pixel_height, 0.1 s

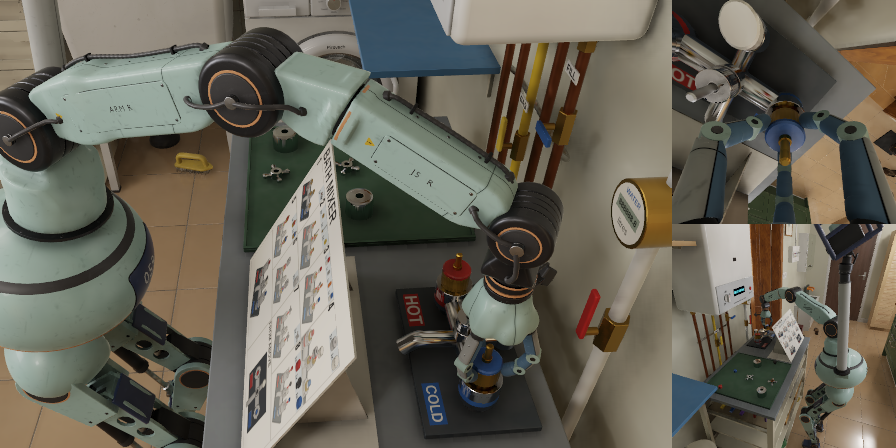R 206 719 525, -2 100 0, 16 0 -99, 39, tips 0 -25 146, 24 14 146, -25 15 146. Base. Camera 827, 0 66 75, 100 0 0

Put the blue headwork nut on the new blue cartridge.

R486361107499560499485t500507498i488496496m511491496 B500500500
